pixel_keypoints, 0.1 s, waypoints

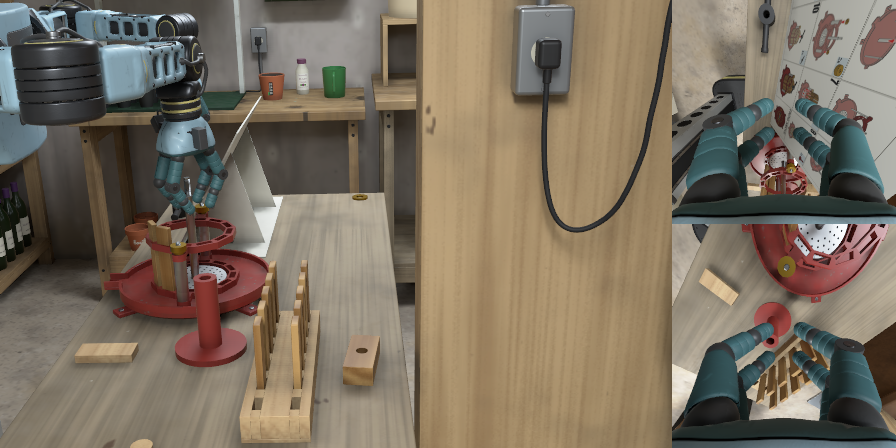R -225 -37 1229, 6 93 36, 75 -28 61, 20, tips 18 -18 131, 19 18 131, -19 18 131, -19 -18 131. L -325 -197 1700, 3 94 33, 99 -8 15, 21, tips 18 19 131, 19 -18 131, -19 -19 131, -19 19 131. Base. Camera 596, -3 -94 -33

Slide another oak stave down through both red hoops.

R365357457364477459384469454i500500500m500499500r500499500 L346282500360363500343365500t500500500i500500500m500500500r500501500 B500500500
